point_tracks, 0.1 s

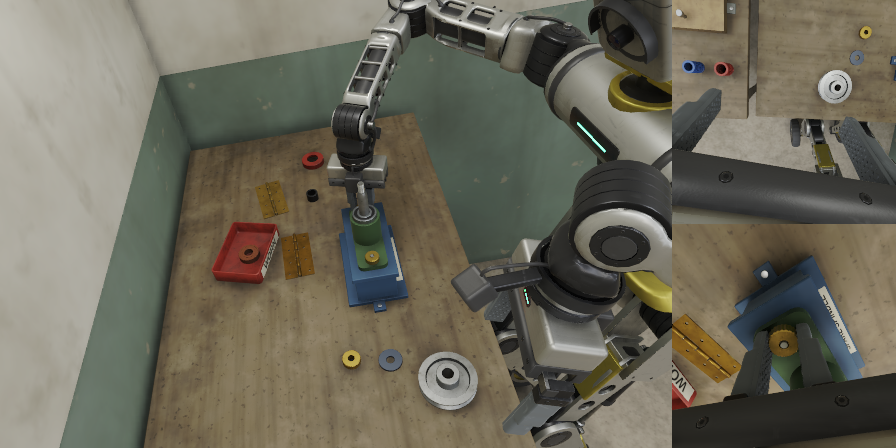R 55 -35 1090, 13 71 69, 97 7 -25, 24. L 167 136 511, -14 68 72, 5 -72 69, 110. Base. Camera 1648, -14 -69 -71
0: (355.5, 160.3, 1.007)
1: (351.0, 205.5, 1.096)
2: (371.7, 206.8, 1.085)
10: (561.6, 290.0, 0.425)
11: (495.3, 306.6, 0.556)
12: (518.3, 427.9, 0.467)
base: (0.000, 0.000, 0.000)

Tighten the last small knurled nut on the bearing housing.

0: (354.9, 160.2, 1.008)
1: (356.6, 205.8, 1.093)
2: (366.0, 206.4, 1.087)
10: (561.8, 290.4, 0.425)
11: (495.5, 306.9, 0.556)
12: (518.5, 428.3, 0.466)
